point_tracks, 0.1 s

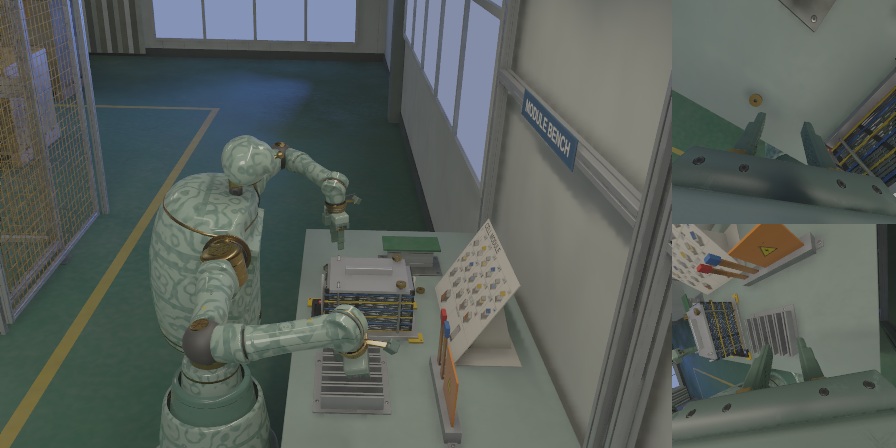R 63 310 1475, 22 51 83, 4 85 -53, 34. L 5 62 2248, 4 90 44, 37 40 -84, 50. Base. Camera 1155, 2 -90 -43
0: (352.3, 343.5, 1.376)
1: (362.6, 351.3, 1.490)
2: (364.0, 374.6, 1.461)
10: (335.1, 209.2, 2.195)
11: (340.4, 245.9, 2.218)
12: (332.7, 237.1, 2.277)
base: (0.000, 0.000, 0.000)

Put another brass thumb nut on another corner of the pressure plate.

0: (352.4, 343.5, 1.376)
1: (362.6, 351.4, 1.490)
2: (364.0, 374.7, 1.461)
10: (330.5, 216.2, 2.243)
11: (335.2, 252.0, 2.267)
12: (326.0, 243.6, 2.323)
